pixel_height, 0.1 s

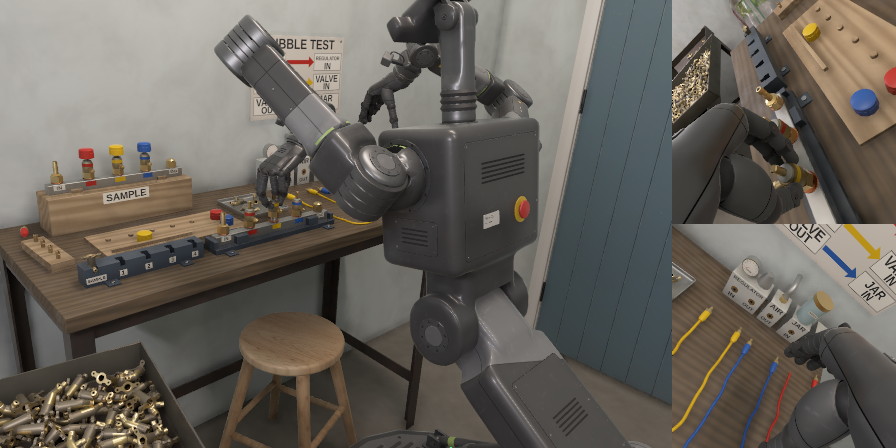R 126 244 1441, 0 100 0, -69 0 73, 96, tips 15 -12 123, 21 106 124, 4 106 125, -13 107 122, -28 104 102. L -119 396 1198, 0 100 -1, 72 0 69, 15, tips 15 -30 124, 24 -61 125, 6 -61 125, -10 -43 56, -22 -42 51. Base. Camera 479, 2 35 94, 100 -6 0

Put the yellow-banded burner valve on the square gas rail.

R377122234 L273203078500500500485t502485496i499507498m499507497r500500500l500500500 B500500500
